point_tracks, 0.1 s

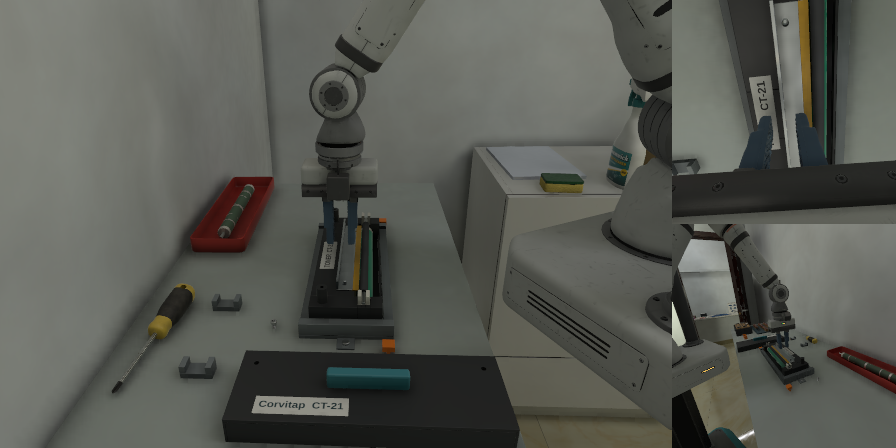R 8 18 772, 2 90 43, 100 1 -8, 22. Base. Camera 422, -2 -90 -43
0: (338.7, 161.4, 0.721)
1: (326.9, 234.0, 0.773)
2: (353.4, 234.4, 0.770)
base: (0.000, 0.000, 0.000)

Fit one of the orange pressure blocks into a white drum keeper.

0: (349.3, 144.5, 0.748)
1: (335.4, 215.6, 0.801)
2: (364.6, 216.0, 0.797)
